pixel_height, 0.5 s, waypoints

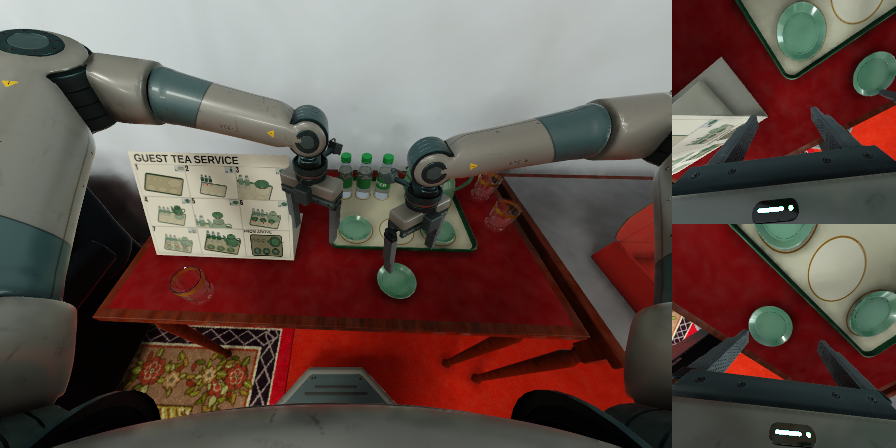R 189 492 307, 9 99 -13, 86 -1 51, 128. L -57 457 363, -3 100 -6, 89 0 -46, 98. Base. Head 0 50. Camera 589, 0 77 64, 100 0 0

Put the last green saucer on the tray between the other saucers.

R399267075499500501500 L227260137489464503500 B500500500
